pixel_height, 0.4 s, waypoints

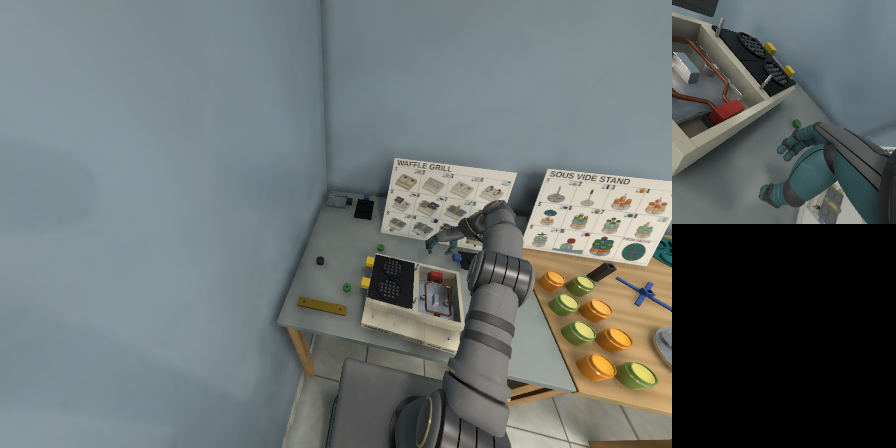R 359 624 483, 1 100 0, -98 1 22, 42, tips 13 12 105, 20 66 105, 5 67 105. Base. Camera 694, 0 71 70, 100 0 0

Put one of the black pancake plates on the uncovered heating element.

R438250069500500500501t500499500i501500501m500500500 B527425498
